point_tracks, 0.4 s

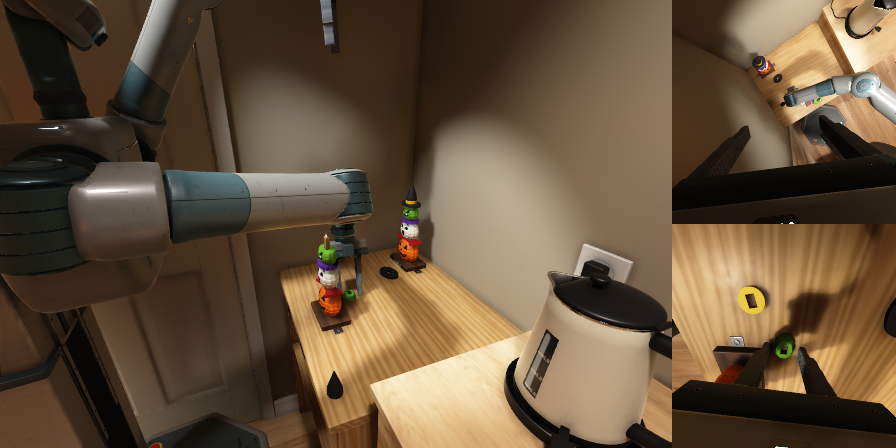R 44 216 952, 10 99 8, 98 -11 19, 52. L -8 -472 795, 10 92 37, -9 38 -92, 128. Base. Camera 577, -3 -92 -38
0: (345.3, 254.0, 0.942)
1: (337.9, 293.2, 0.945)
2: (359.9, 289.7, 0.958)
10: (326.7, -11.5, 0.750)
11: (328.8, 38.6, 0.726)
12: (334.5, 48.0, 0.863)
base: (0.000, 0.000, 0.000)

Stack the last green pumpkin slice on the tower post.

0: (345.3, 253.9, 0.942)
1: (340.2, 292.7, 0.947)
2: (357.6, 289.9, 0.957)
10: (326.9, -11.5, 0.750)
11: (328.9, 38.6, 0.727)
12: (334.6, 48.1, 0.863)
